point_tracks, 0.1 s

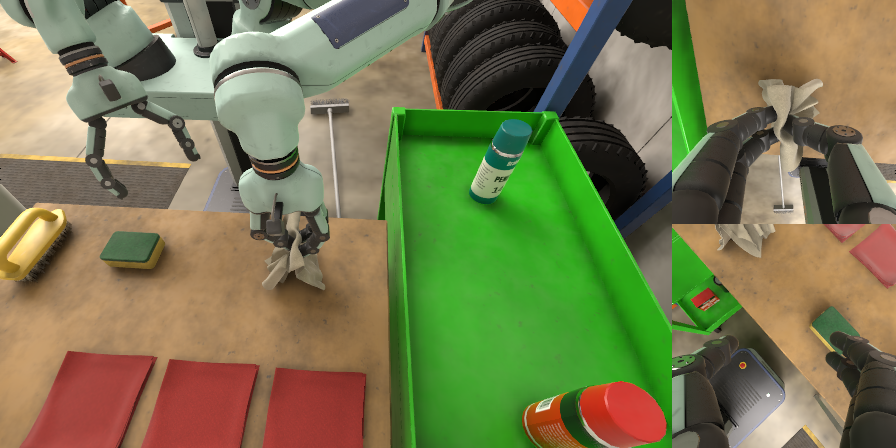R -343 -105 610, 30 81 51, -76 53 -38, 120, tips 0 -73 177, 15 70 178, -15 70 178. L -69 31 548, 3 60 80, -100 7 -1, 0, tips 0 8 173, 15 -9 176, -15 -9 176. Camera 1345, -2 -60 -80
0: (112.8, 104.7, 0.549)
1: (188.6, 151.3, 0.637)
2: (116.4, 185.3, 0.583)
3: (0.000, -0.073, 0.177)
4: (0.015, 0.070, 0.178)
5: (-0.015, 0.070, 0.178)
10: (282.9, 193.5, 0.452)
11: (288.5, 241.5, 0.547)
12: (300.2, 240.6, 0.548)
13: (0.000, 0.008, 0.173)
14: (0.015, -0.009, 0.176)
15: (-0.015, -0.009, 0.176)

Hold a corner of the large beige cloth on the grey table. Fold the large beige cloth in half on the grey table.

0: (112.6, 104.6, 0.549)
1: (188.4, 151.2, 0.637)
2: (116.2, 185.2, 0.583)
3: (0.000, -0.072, 0.176)
5: (-0.015, 0.071, 0.178)
10: (292.8, 181.3, 0.431)
11: (300.8, 233.1, 0.528)
12: (312.9, 231.8, 0.527)
13: (0.000, -0.011, 0.163)
14: (0.015, 0.008, 0.168)
15: (-0.015, 0.008, 0.169)
